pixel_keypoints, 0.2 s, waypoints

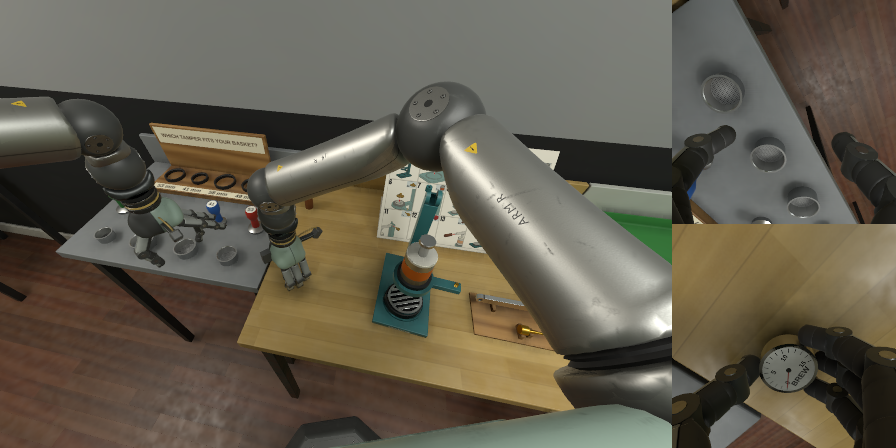R -119 131 703, -1 68 73, 59 60 -55, 39, tips 0 -26 144, 23 19 145, 0 30 147, -23 21 146. L -362 56 615, -1 65 76, -69 55 -48, 74, tips 0 47 145, 23 -102 129, 0 -45 146, -23 -101 131. Base. Camera 642, 0 -67 -74

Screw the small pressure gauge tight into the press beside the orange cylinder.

R447527486450561482458578493t500507499i500501500m500489498r500498500 L317482500321554497363516503t500500500i500500499m500499500r500498498 B500500500
